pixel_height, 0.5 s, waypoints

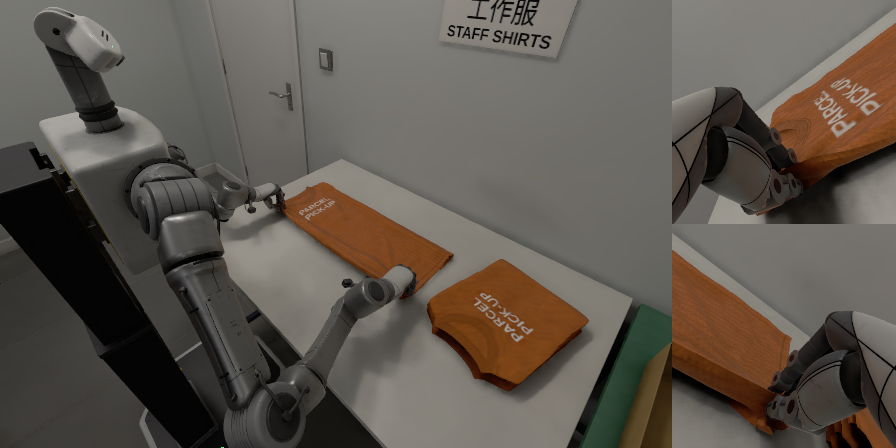R 182 759 633, 31 90 30, 64 -43 63, 0, tips 17 40 135, 24 54 135, 7 55 137, -11 51 132. L -231 761 1059, 30 91 30, -65 42 -63, 0, tips 16 -38 135, 25 -54 136, 4 -55 136, -11 -51 132. Base. Camera 792, -1 63 78, 100 2 0

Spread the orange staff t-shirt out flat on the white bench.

R406280050506500494500t506542478i495478489m498485491r500500500 L283201043503500496500t506457478i494524488m502514493r500500500
